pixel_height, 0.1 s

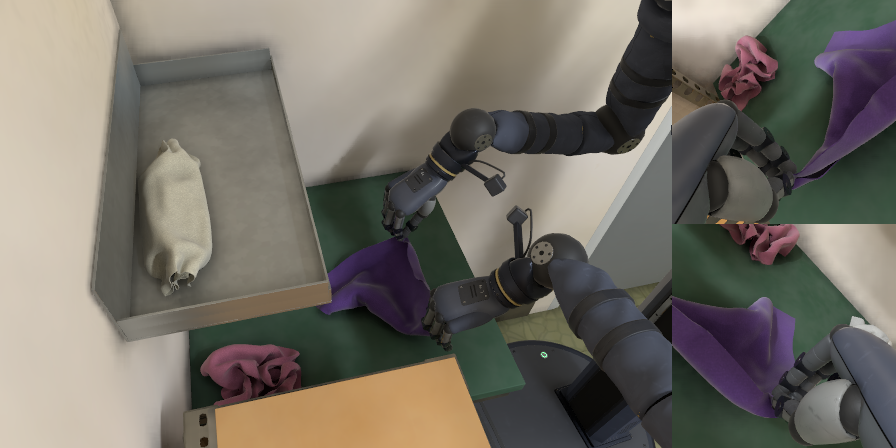R 126 729 592, -3 100 -1, -91 -3 -41, 0, tips 15 50 120, 17 58 126, 4 53 124, -13 50 122, -27 52 109. L 173 726 399, -3 100 0, 100 3 2, 0, tips 13 -49 120, 17 -59 126, 4 -54 125, -12 -50 122, -28 -52 110. Camera 818, 0 76 64, 100 1 0

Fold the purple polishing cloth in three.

R405232089t504522488i503479491m501493496r500499500l500500500 L445324092t506478488i502521491m501508496r500500500l500500500
